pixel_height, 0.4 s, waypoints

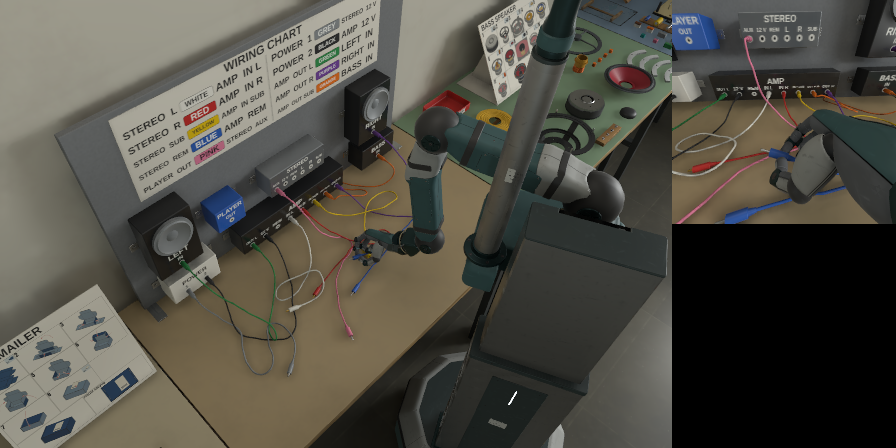R 56 1279 936, -61 75 -27, -40 0 92, 1, tips 18 35 106, 19 57 108, 6 45 63. Base. Camera 1326, 0 77 64, 100 0 0

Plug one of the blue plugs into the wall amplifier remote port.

R368271091465513500499t500507497i501493496m500500500 B500500500
